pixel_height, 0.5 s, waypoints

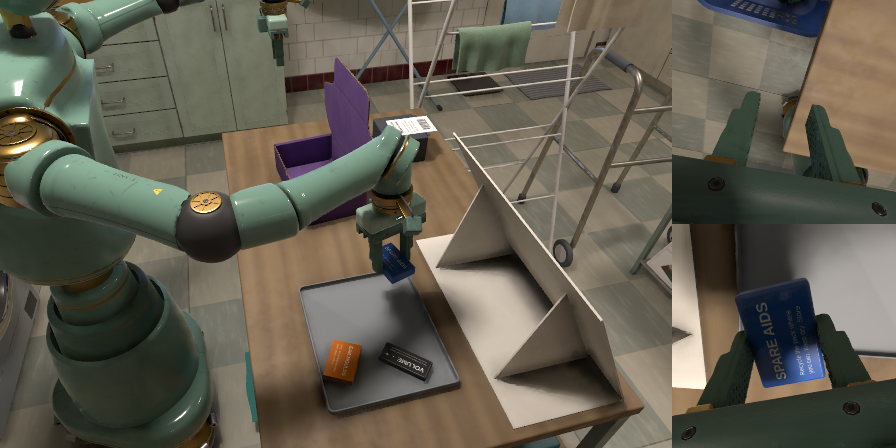R 97 623 583, 7 99 -11, -86 0 -50, 49. L -157 545 1256, 0 100 1, 26 1 -96, 38. Base. Camera 726, 0 68 74, 100 0 0

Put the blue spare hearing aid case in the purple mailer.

R375234110500423501490 L278057181 B500500500
